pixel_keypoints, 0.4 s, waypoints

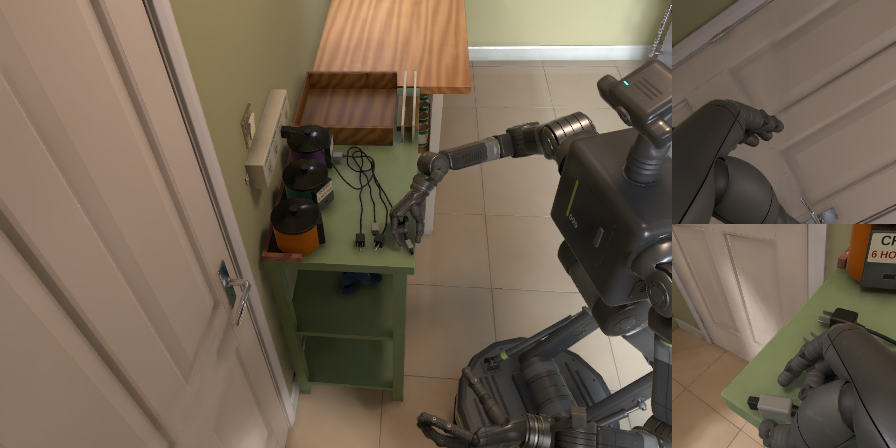R 203 45 1543, 17 98 11, -98 18 -6, 20, tips 15 22 125, 15 71 126, 6 43 74, -10 40 66, -22 39 60. L 193 297 954, -70 -59 40, 71 -54 45, 96, tips 15 12 123, 21 -106 124, 4 -106 125, -13 -107 122, -28 -104 102. Base. Camera 2056, -7 -68 -73

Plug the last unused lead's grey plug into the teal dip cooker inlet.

R559464499575525499558529499t500500500i500500500m500500499r500500500l500500500 L666833500 B500500500
